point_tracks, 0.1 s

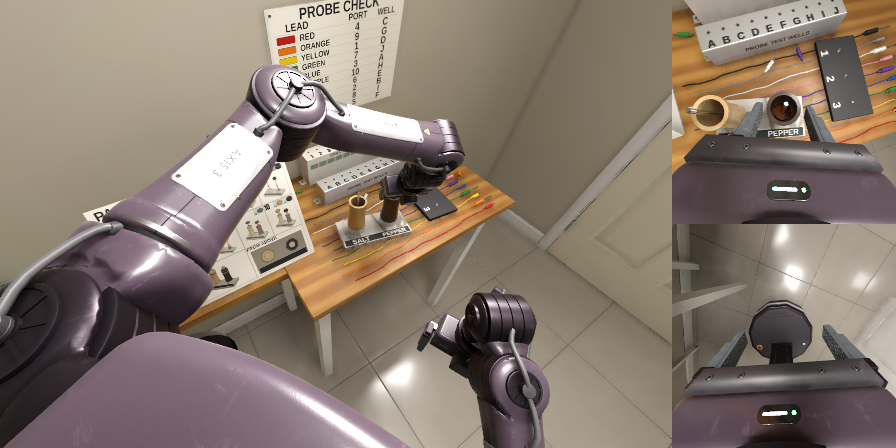R 222 265 546, 0 65 76, 84 41 -36, 110. L 159 -81 778, -8 12 99, 99 -12 10, 60. Base. Head 33 49. Camera 677, 0 -65 -76
0: (474.0, 340.1, 0.455)
1: (418.9, 342.4, 0.569)
2: (485.9, 382.5, 0.523)
10: (408.6, 181.7, 0.659)
11: (407.8, 191.8, 0.781)
12: (379.3, 195.0, 0.774)
base: (0.000, 0.000, 0.000)
head: (0.579, 0.858)

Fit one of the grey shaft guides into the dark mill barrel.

0: (474.0, 340.2, 0.455)
1: (418.9, 342.6, 0.569)
2: (485.9, 382.6, 0.523)
10: (413.6, 176.1, 0.630)
11: (410.8, 187.7, 0.752)
12: (383.4, 190.7, 0.745)
